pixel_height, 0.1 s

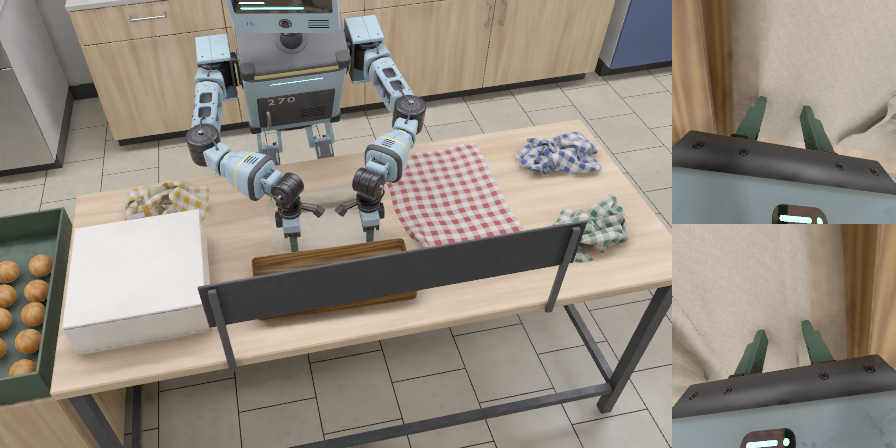R -170 1372 1279, 1 100 -1, 8 -1 -100, 46. L 50 1373 1298, 0 100 0, -12 0 99, 46. Base. Camera 1386, -2 71 70, 100 3 0

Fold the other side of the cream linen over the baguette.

R293241012500500500492 L367234011501500500492 B500500500
